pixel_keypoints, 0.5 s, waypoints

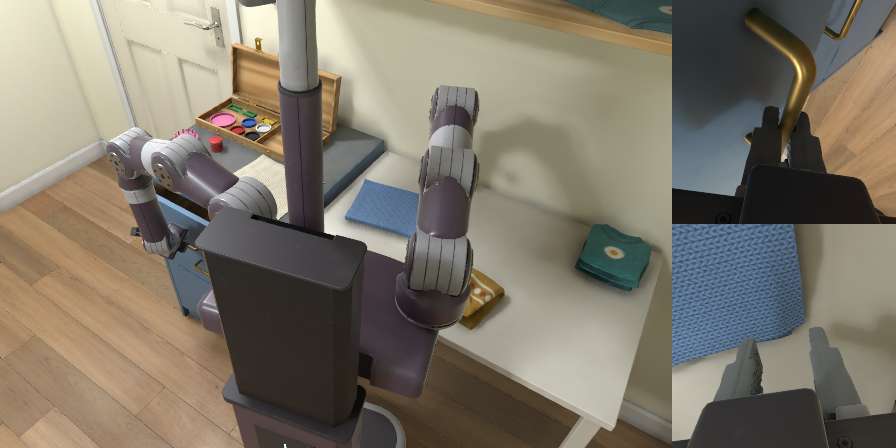R 285 -101 1434, 6 62 79, 38 -74 55, 38. L -465 50 1500, -7 3 100, -44 89 -6, 10. Base. Camera 1751, 0 -73 -68

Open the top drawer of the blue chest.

R603401500 L272591411287589419291580418 B500500500
